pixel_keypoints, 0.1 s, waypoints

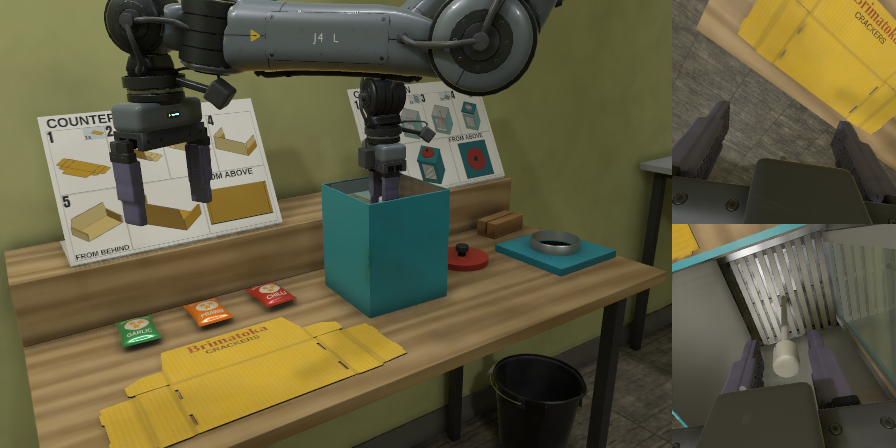R 93 -39 1110, 3 95 32, -38 -28 88, 42. L -202 -26 694, 3 95 31, 53 -28 80, 94. Base. Camera 1320, -3 -95 -31

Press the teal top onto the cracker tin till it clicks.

R546338486554437485539427486 L322318500 B500500500
